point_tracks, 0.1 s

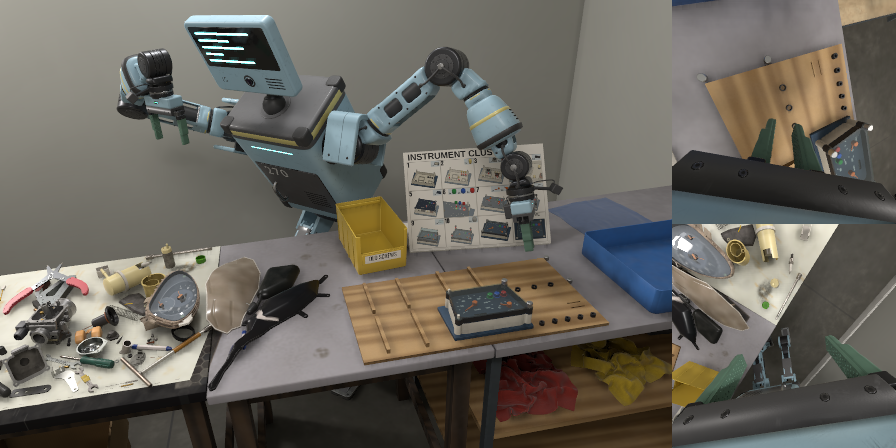R -475 -250 1468, 7 89 45, -81 -22 55, 110. L 498 54 1311, 20 97 13, -40 20 -89, 24. Base. Camera 792, -7 -89 -46
0: (161.4, 94.8, 1.414)
1: (185.2, 139.3, 1.433)
2: (156.9, 133.7, 1.504)
10: (520.9, 198.6, 1.295)
11: (527.6, 246.1, 1.292)
12: (528.6, 242.0, 1.331)
base: (0.000, 0.000, 0.000)

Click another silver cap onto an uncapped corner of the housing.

0: (161.3, 94.8, 1.414)
1: (185.1, 139.4, 1.433)
2: (156.8, 133.7, 1.504)
10: (532.0, 193.2, 1.309)
11: (537.2, 239.9, 1.317)
12: (533.5, 235.1, 1.359)
